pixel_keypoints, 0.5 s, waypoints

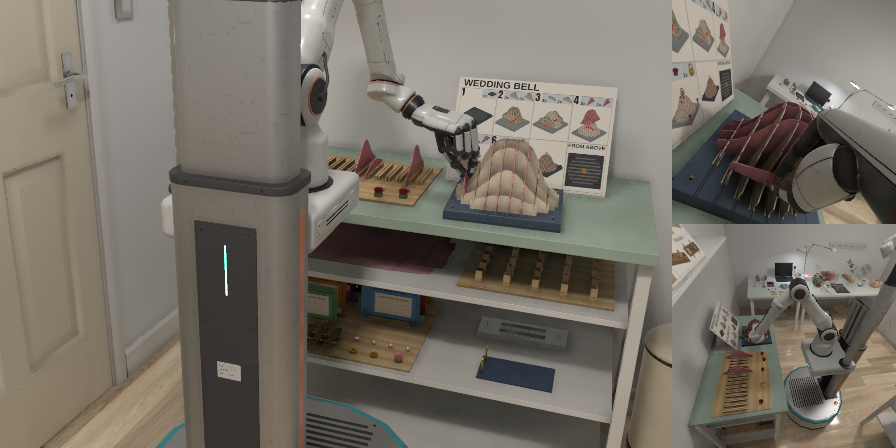R 326 -135 1875, 30 92 23, 86 -16 -48, 0, tips 22 57 176, 24 75 178, 9 64 89, -14 61 80, -31 60 72. Base. Camera 1372, 2 -94 -35

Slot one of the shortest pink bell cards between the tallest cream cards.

R613363506625431504634427502t502511496i502490496m500500500r500500500l501500500 B500500500
